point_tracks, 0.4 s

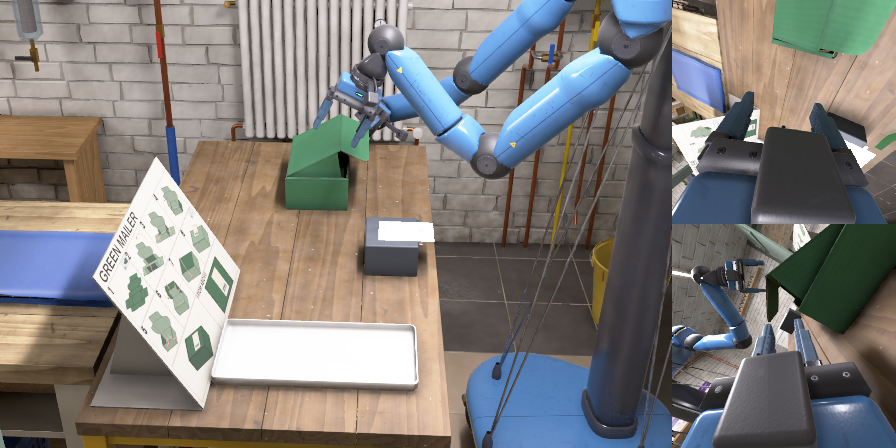R 70 -243 2232, -27 33 -91, -61 67 42, 30. L 1 -200 1880, -45 76 47, 89 41 20, 81. Base. Camera 1008, 0 -86 -51
0: (373.0, 118.2, 2.341)
1: (368.4, 121.3, 2.222)
2: (356.3, 135.2, 2.243)
10: (361.5, 84.2, 1.824)
11: (356.4, 140.5, 1.890)
12: (314.7, 120.3, 1.870)
base: (0.000, 0.000, 0.000)

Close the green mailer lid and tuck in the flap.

0: (372.0, 107.0, 2.298)
1: (364.7, 110.7, 2.180)
2: (355.4, 126.8, 2.203)
10: (361.5, 84.3, 1.824)
11: (356.4, 140.6, 1.890)
12: (314.7, 120.4, 1.870)
